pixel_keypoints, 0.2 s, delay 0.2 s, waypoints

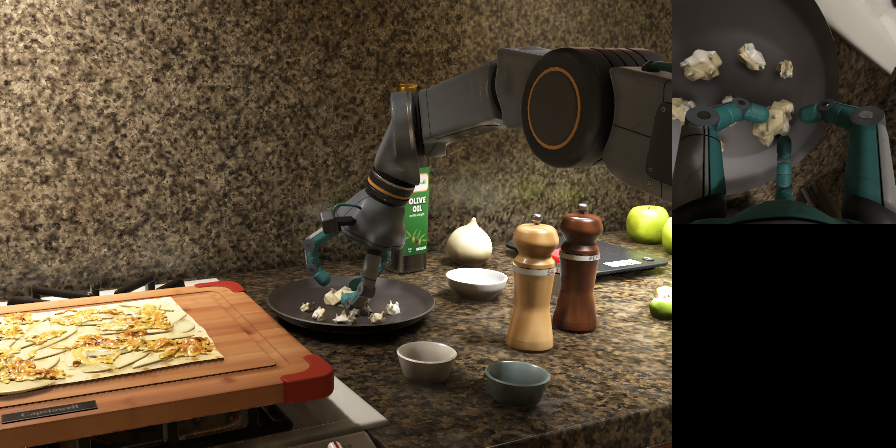R 5 92 1047, -38 85 36, -24 -47 85, 37, tips 0 -27 133, 23 13 133, -23 13 132. Camera 1235, 1 -98 -20

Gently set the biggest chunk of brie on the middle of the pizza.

R537488498508619500500588497t500502499i500501500m501500499
